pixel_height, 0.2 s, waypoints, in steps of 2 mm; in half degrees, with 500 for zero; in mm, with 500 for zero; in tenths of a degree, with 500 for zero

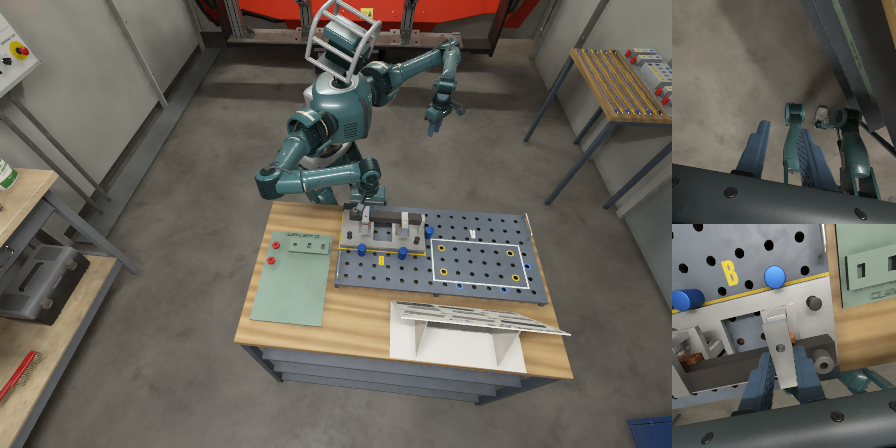R 82 908 684, 0 100 0, -99 0 11, 21. L 384 887 1087, 0 100 0, -76 0 -64, 30. Base. Camera 1915, -2 82 57, 100 3 0

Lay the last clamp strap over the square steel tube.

R365213500500500500480 L432130514500500500500 B500500500
